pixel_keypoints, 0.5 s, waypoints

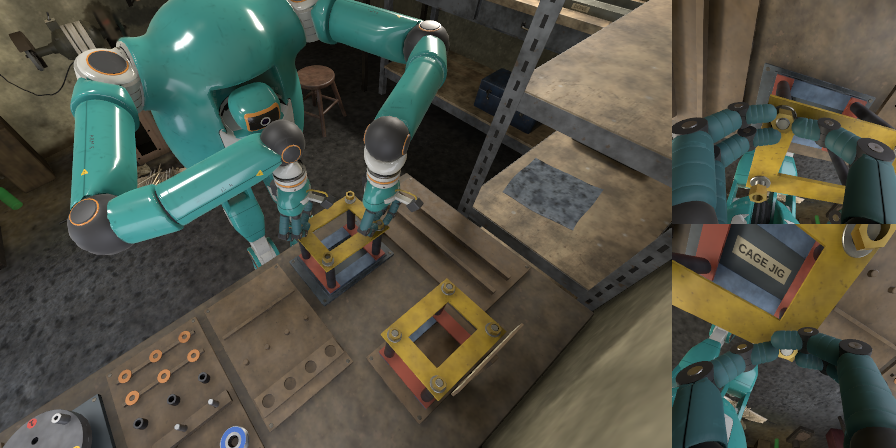R -74 10 714, 5 60 80, -32 76 -56, 4, tips 0 -13 129, 12 -2 128, -12 17 132. L 92 3 714, 4 60 80, -62 64 -45, 11, tips 0 16 129, 12 -15 131, -12 -10 131. Base. Camera 705, -5 -60 -80

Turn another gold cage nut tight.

R457452503469497509462517496t500491500i500513500m500509500 L545445499537510495547493502t500505500i500495500m500495500
